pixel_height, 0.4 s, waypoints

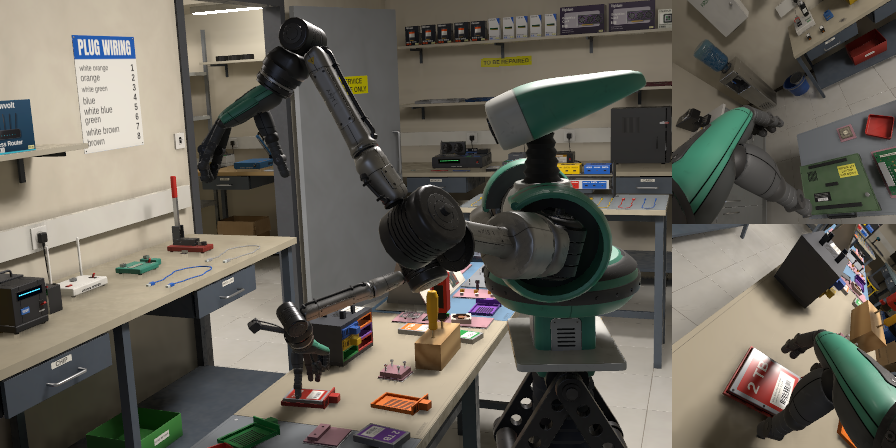R -110 720 1877, 0 100 0, 31 0 95, 95, tips 15 -10 123, 24 99 125, 7 100 125, -10 40 66, -22 39 60. L -146 139 1281, 0 100 0, 99 0 -15, 96, tips 15 12 123, 21 -106 124, 4 -106 125, -13 -107 122, -28 -104 102. Base. Camera 763, -1 18 98, 100 6 0

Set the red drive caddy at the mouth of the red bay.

R308381048500499500494t500505502i499499500m500498500r500500499l501500499 L248170624500499500500 B500500500
